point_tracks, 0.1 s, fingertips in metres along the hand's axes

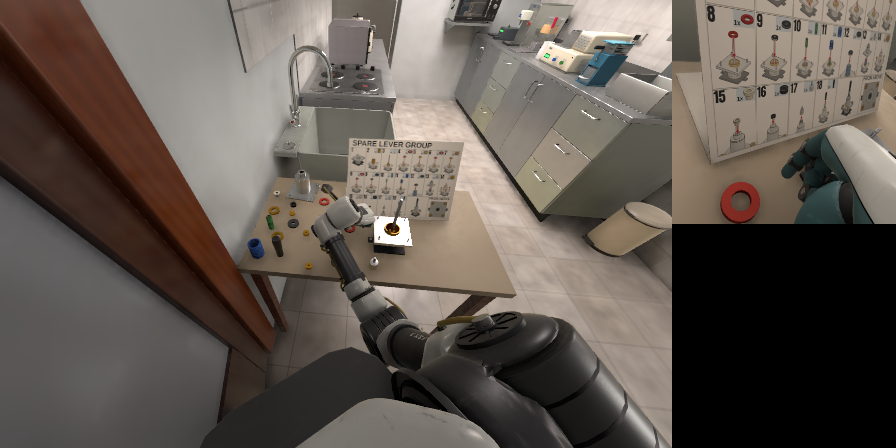R 66 -4 813, -15 45 88, 79 -48 38, 35, tips 15 12 124, 15 81 126, 6 43 74, -10 40 66, -21 39 60. Base. Head -29 46. Camera 672, 2 -67 -75
0: (361.6, 204.4, 0.707)
1: (347.3, 225.6, 0.802)
2: (358.9, 218.2, 0.823)
3 thumb: (0.015, 0.012, 0.124)
4 index: (0.015, 0.081, 0.126)
5 middle: (0.006, 0.043, 0.074)
6 ring: (-0.010, 0.040, 0.066)
7 little: (-0.021, 0.039, 0.060)
base: (0.000, 0.000, 0.000)
head: (-0.499, 0.800)

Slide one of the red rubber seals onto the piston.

0: (360.4, 205.3, 0.736)
1: (344.1, 223.5, 0.832)
2: (355.8, 217.3, 0.854)
3 thumb: (0.015, 0.011, 0.125)
6 ring: (-0.010, 0.040, 0.065)
